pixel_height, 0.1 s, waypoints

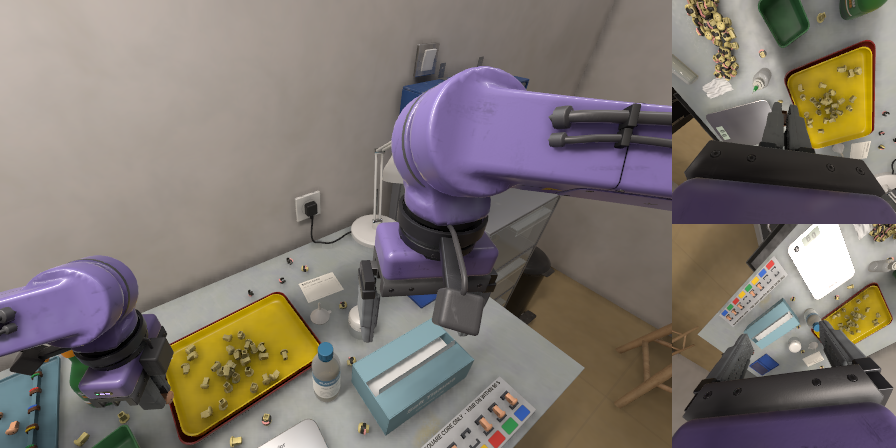R 86 294 211, 0 100 0, -100 0 -7, 94. L -257 464 211, 0 100 0, -6 0 100, 9. Base. Camera 668, 0 60 80, 100 0 0

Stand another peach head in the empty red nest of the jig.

R414321375500500500500 L155394204500500500498 B473503387
